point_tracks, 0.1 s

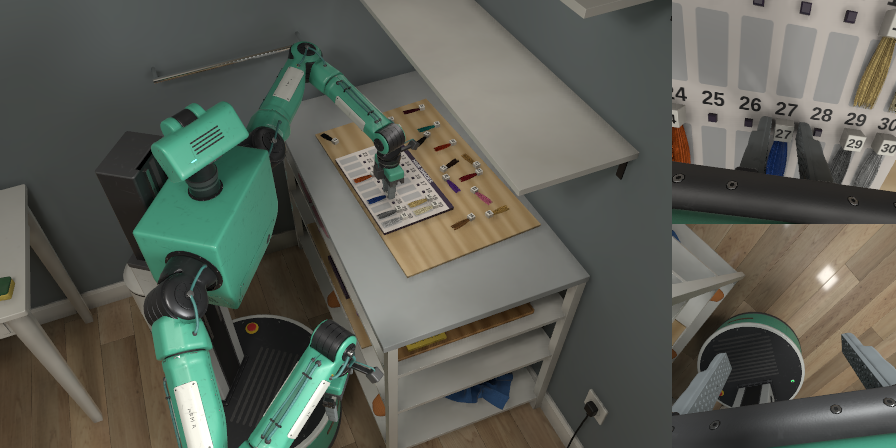R 10 380 1400, 8 68 73, -29 71 -64, 110. L 163 -100 1916, 6 68 73, 38 66 -65, 25. Base. Camera 1389, -7 -68 -73
0: (335.6, 363.8, 1.313)
1: (347.6, 366.7, 1.442)
2: (331.2, 417.8, 1.359)
10: (388.1, 161.2, 1.828)
11: (391.1, 195.3, 1.901)
12: (384.8, 186.1, 1.931)
base: (0.000, 0.000, 0.000)

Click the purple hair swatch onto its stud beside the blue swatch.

0: (335.8, 363.8, 1.314)
1: (347.8, 366.7, 1.442)
2: (331.4, 417.8, 1.359)
10: (387.9, 160.6, 1.827)
11: (391.5, 195.4, 1.898)
12: (384.2, 184.8, 1.932)
